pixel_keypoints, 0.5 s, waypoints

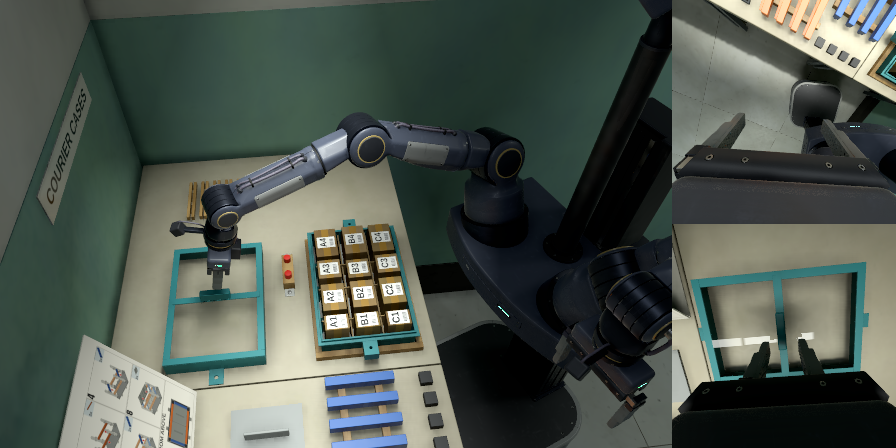R -267 116 1267, -19 68 71, -11 -74 67, 40. L 394 255 882, 1 67 74, -45 -66 61, 110. Base. Camera 1135, 0 -67 -74

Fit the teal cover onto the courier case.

R378535507375602507376571506 L776682500 B500500500
